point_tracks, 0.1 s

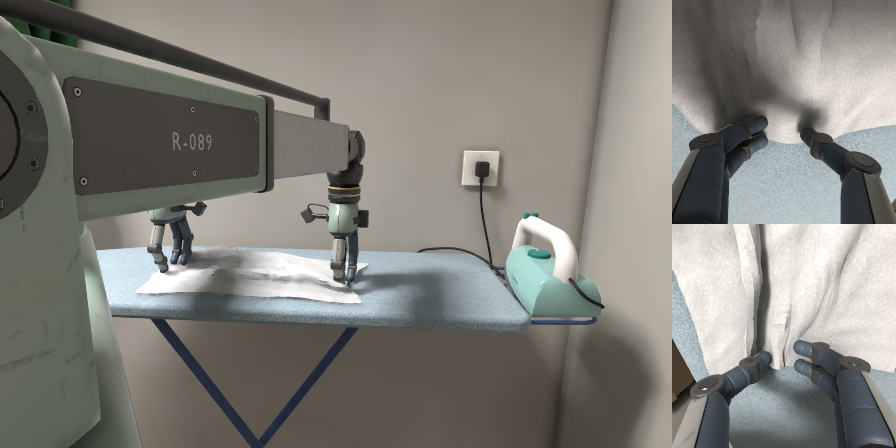R 13 102 855, -1 98 22, 23 -21 95, 23, tips 0 -22 145, 12 18 146, -12 18 146. L -345 78 938, -1 97 22, -23 21 -95, 35, tips 0 27 146, 12 -26 147, -12 -25 147. Camera 1182, 1 -98 -22
0: (342.8, 214.8, 0.829)
1: (339.3, 280.0, 0.835)
2: (344.1, 272.7, 0.876)
3: (0.000, -0.022, 0.145)
4: (0.012, 0.018, 0.146)
5: (-0.012, 0.018, 0.146)
10: (166.4, 204.1, 0.912)
11: (162.6, 264.3, 0.912)
12: (177.9, 256.6, 0.965)
13: (0.000, 0.027, 0.146)
14: (0.012, -0.026, 0.147)
15: (-0.012, -0.025, 0.147)

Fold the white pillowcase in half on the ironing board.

0: (343.0, 216.2, 0.830)
1: (339.3, 281.5, 0.834)
2: (344.3, 274.0, 0.877)
4: (0.012, 0.019, 0.146)
5: (-0.012, 0.019, 0.146)
10: (166.4, 200.7, 0.911)
11: (162.4, 261.1, 0.910)
12: (178.1, 253.5, 0.964)
13: (0.000, 0.028, 0.146)
14: (0.012, -0.025, 0.146)
15: (-0.012, -0.026, 0.147)
